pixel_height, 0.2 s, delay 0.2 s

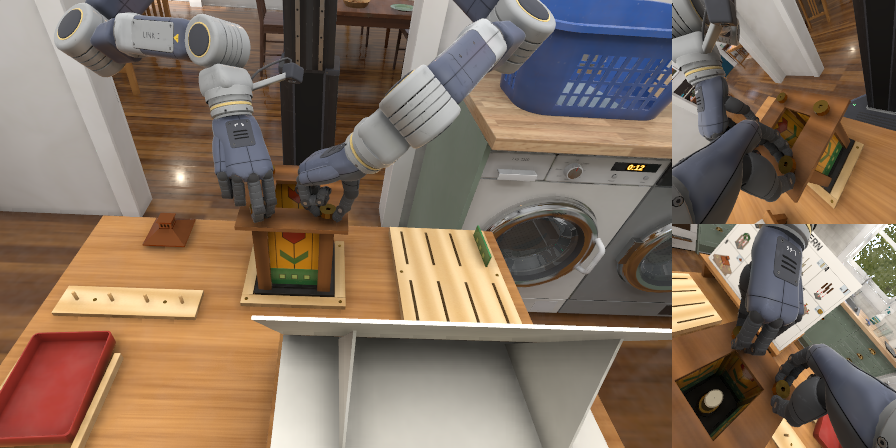R -100 389 471, 0 100 0, 37 0 -93, 19, tips 16 30 123, 24 64 125, 6 64 124, -10 40 63, -21 39 57. L 11 390 469, 0 100 0, 88 0 -48, 19, tips 13 -30 124, 24 -64 125, 6 -64 125, -10 -40 63, -21 -39 57. Base. Camera 577, 4 67 74, 100 -6 0

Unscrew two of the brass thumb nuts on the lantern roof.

R257204188500418500485t500518495i499491498m500491497r500500495l500500496 L327208188500416500485t504481493i498509497m500510496r500500497l501499497 B500500500
